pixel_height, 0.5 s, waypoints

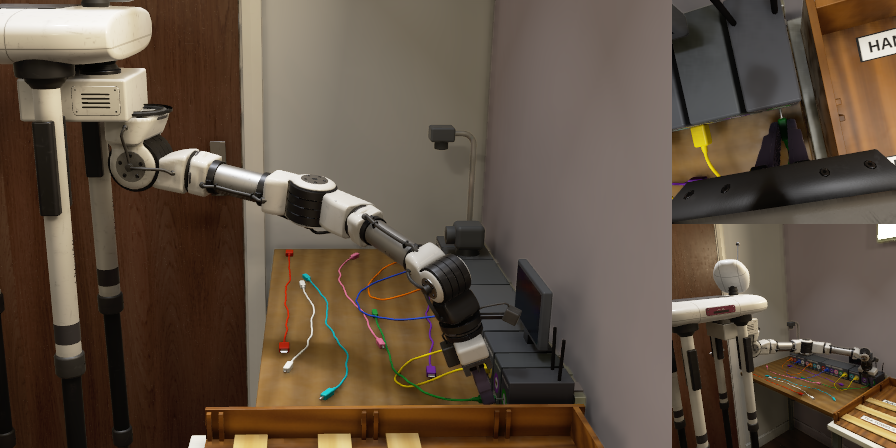R 260 678 1287, 35 94 1, 3 0 -100, 11. Base. Camera 728, 0 28 96, 100 -1 0

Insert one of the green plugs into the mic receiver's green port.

R495394049500501499489 B500500500
